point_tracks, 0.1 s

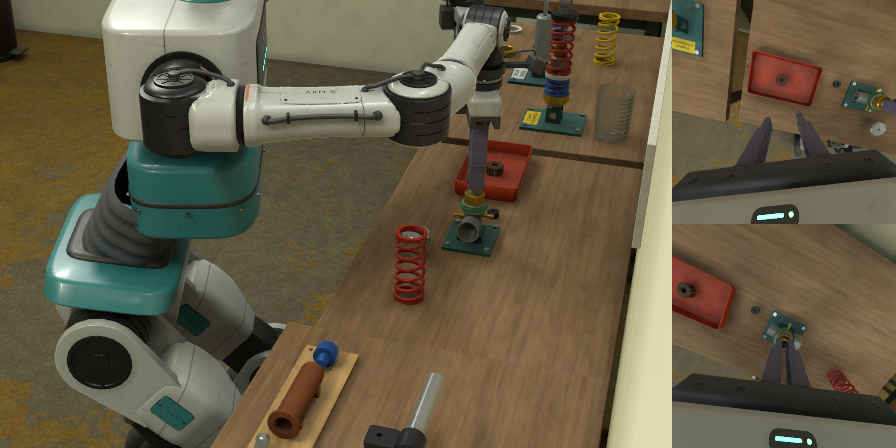R 227 -72 1816, 1 87 49, 0 49 -87, 8. L 224 -235 2000, 0 87 48, 8 48 -87, 46. Base. Camera 932, 0 -87 -49
0: (479.1, 110.5, 1.757)
1: (473.9, 174.7, 1.828)
2: (475.9, 182.6, 1.804)
10: (464.6, 26.8, 1.942)
11: (464.0, 98.4, 1.971)
12: (457.5, 84.4, 2.028)
base: (0.000, 0.000, 0.000)

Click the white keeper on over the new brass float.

0: (479.0, 119.7, 1.765)
1: (473.3, 183.3, 1.836)
2: (475.3, 191.5, 1.811)
10: (465.8, 27.4, 1.943)
11: (465.0, 98.9, 1.972)
12: (458.5, 85.0, 2.029)
